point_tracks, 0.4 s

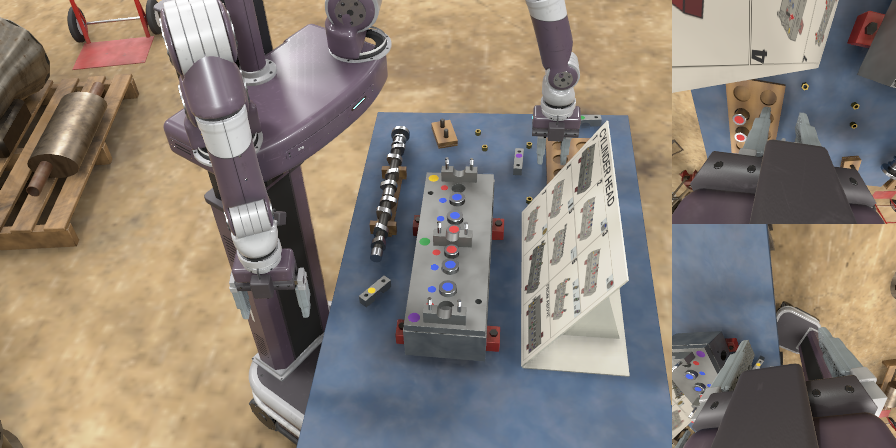R -103 144 1262, 12 71 69, -99 5 13, 94. L 477 -148 1627, 11 72 69, -97 -6 22, 38. Base. Camera 1196, -12 -71 -69
0: (261.2, 259.3, 1.180)
1: (307.4, 305.8, 1.255)
2: (242.3, 307.9, 1.270)
10: (556.0, 111.4, 1.544)
11: (537.2, 155.4, 1.634)
12: (564.3, 156.5, 1.621)
base: (0.000, 0.000, 0.000)

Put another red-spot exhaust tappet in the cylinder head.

0: (261.4, 259.2, 1.180)
1: (307.5, 305.8, 1.255)
2: (242.4, 307.9, 1.270)
10: (586.2, 112.5, 1.593)
11: (567.0, 155.0, 1.682)
12: (593.6, 155.6, 1.670)
